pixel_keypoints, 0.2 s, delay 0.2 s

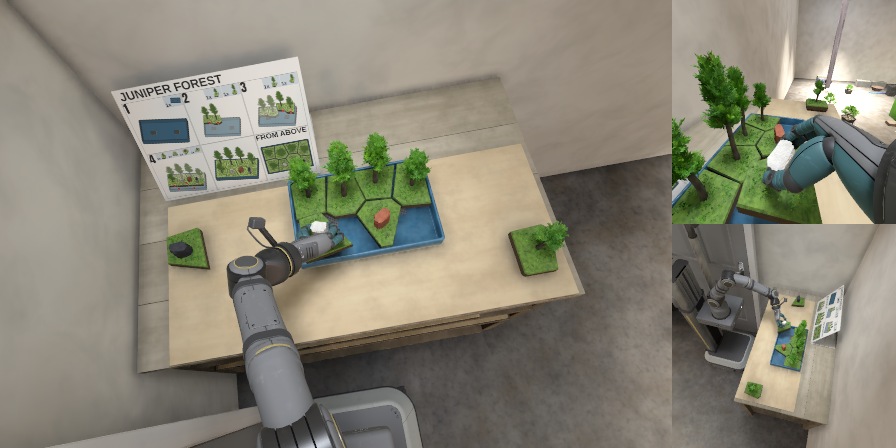R -33 8 846, 5 -37 93, 100 -2 -7, 32, tips 13 16 105, 18 59 105, 3 64 105. Base. Camera 961, -7 -36 -93

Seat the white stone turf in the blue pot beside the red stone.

R504522546506487540523493538t503525493i499487496m500490498
